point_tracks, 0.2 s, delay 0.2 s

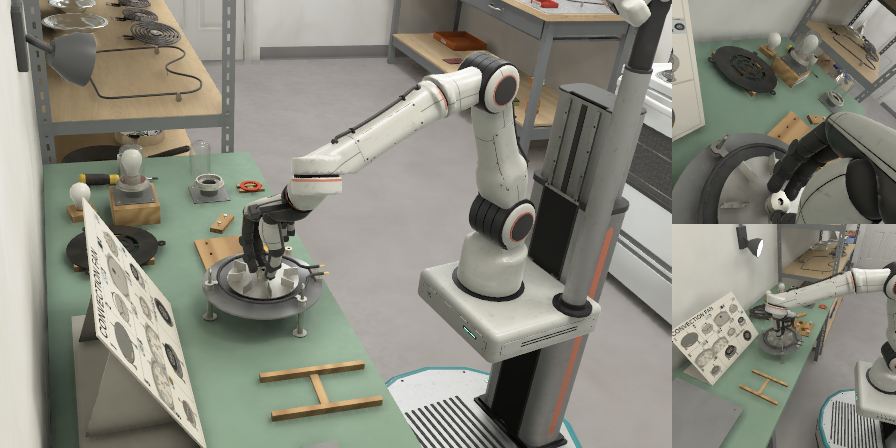R -146 86 1500, -9 88 47, -54 -44 71, 17, tips 16 47 175, 34 83 177, 8 88 179, -14 61 79, -31 60 72. Base. Camera 919, 8 -87 -48
0: (264.7, 213.3, 1.443)
1: (266.4, 270.6, 1.487)
2: (257.7, 261.7, 1.513)
3: (0.016, 0.047, 0.175)
4: (0.034, 0.083, 0.177)
5: (0.008, 0.088, 0.179)
6: (-0.014, 0.061, 0.079)
7: (-0.031, 0.060, 0.072)
base: (0.000, 0.000, 0.000)

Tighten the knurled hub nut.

0: (265.7, 212.6, 1.446)
1: (272.2, 269.9, 1.490)
2: (254.5, 261.8, 1.512)
3: (0.017, 0.042, 0.176)
4: (0.034, 0.090, 0.177)
5: (0.008, 0.094, 0.179)
6: (-0.014, 0.060, 0.081)
7: (-0.031, 0.059, 0.074)
